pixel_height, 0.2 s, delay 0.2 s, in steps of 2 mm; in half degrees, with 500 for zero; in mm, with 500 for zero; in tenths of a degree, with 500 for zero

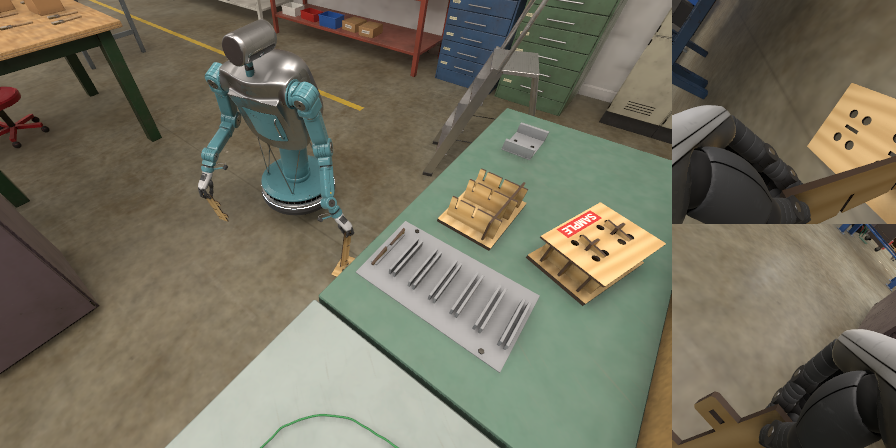R -711 1202 1296, 0 100 0, -46 0 -89, 0, tips 15 39 124, 20 54 125, 3 54 125. L 23 1390 1167, 8 99 11, -80 0 59, 0, tips 15 -38 125, 21 -53 126, 4 -53 124. Base. Camera 1587, -2 74 67, 100 2 0

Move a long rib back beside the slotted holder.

R209195193500500500500t505525489i499480490m501491495 L345234098501500501500t502462480i497527485m500506497 B489451499
